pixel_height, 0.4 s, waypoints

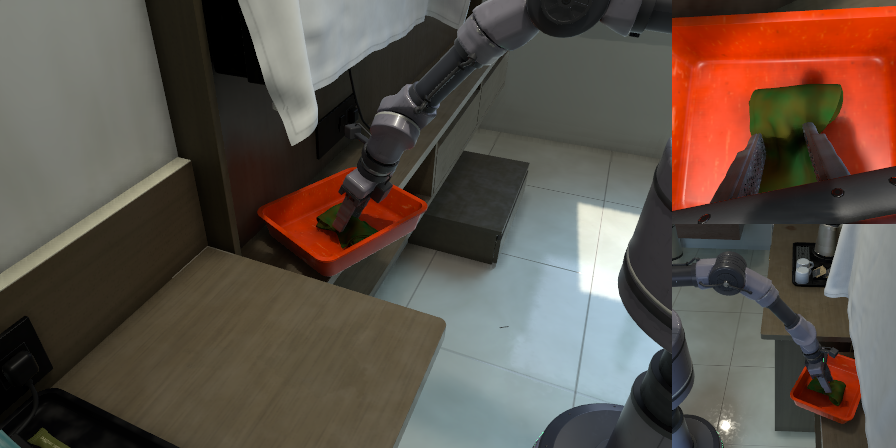R 9 621 908, -34 91 25, 60 0 80, 42. Camera 658, -1 57 82, 100 2 0

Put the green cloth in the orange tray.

R347216041500500500515
